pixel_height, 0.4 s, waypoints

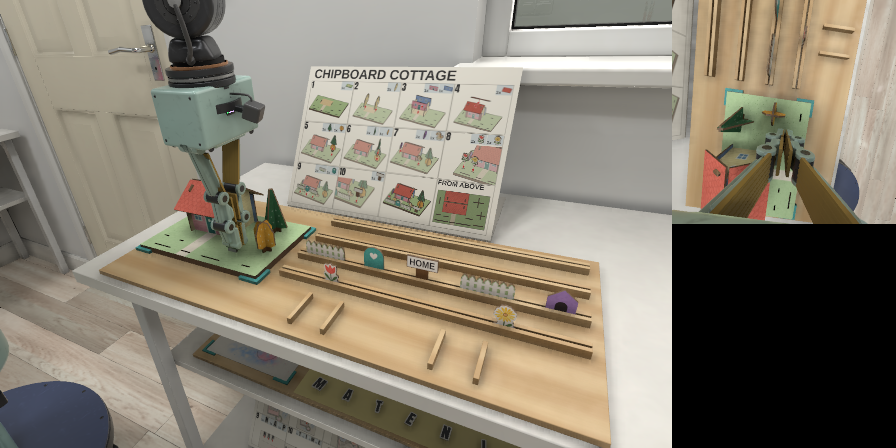R -190 324 591, -1 100 0, -46 0 -89, 2. Base. Camera 382, -3 47 88, 100 6 0

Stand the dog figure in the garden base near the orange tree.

R232234055500500500498 B500500500
